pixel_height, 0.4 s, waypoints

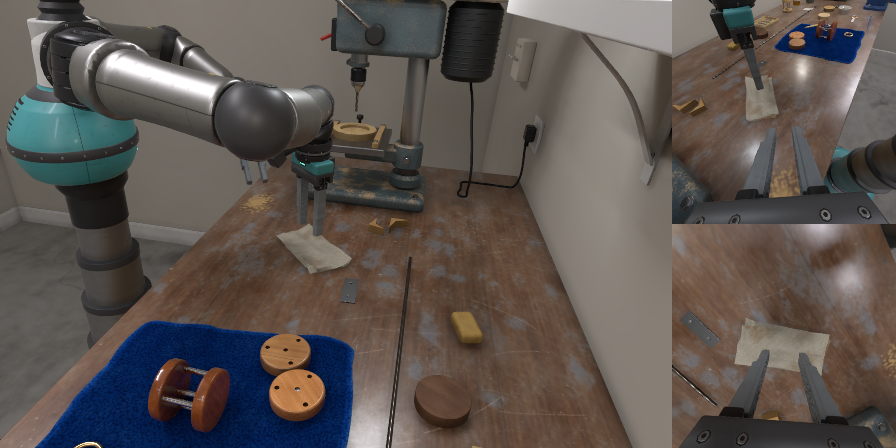R -34 403 775, -2 100 2, -60 -3 80, 42. L -157 367 913, 29 64 -71, -92 -2 -40, 22. Camera 466, 2 46 89, 100 -4 0

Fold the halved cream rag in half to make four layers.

R307223061499510499500 L253175102497501498500
